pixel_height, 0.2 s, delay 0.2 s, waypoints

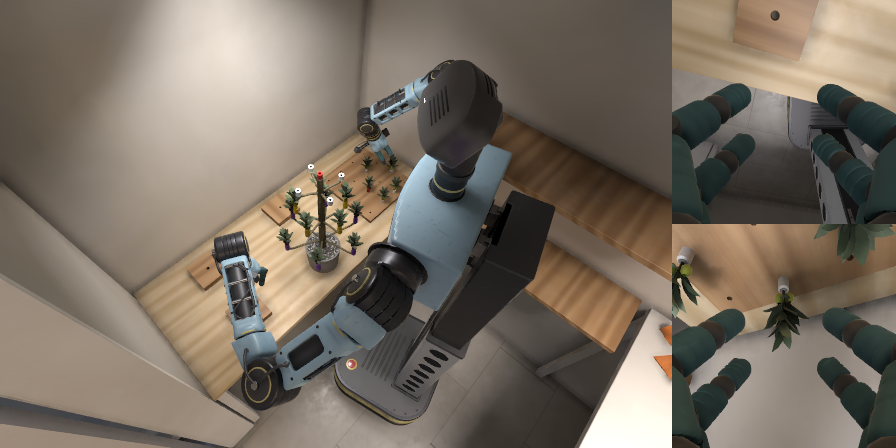R 198 1056 1040, 39 91 17, -40 0 92, 46, tips 18 -31 131, 19 31 131, -19 31 131, -19 -31 131. L -233 956 425, 0 100 0, 50 0 87, 39, tips 19 28 131, 19 -28 131, -19 -28 131, -19 28 131. Base. Camera 1201, 1 83 56, 100 -1 0

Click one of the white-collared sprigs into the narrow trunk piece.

R386154136500500500501t500500500i500501500m500500500r500500500 L249286244500500500501t500500500i500500501m500500501r500500500 B500500500
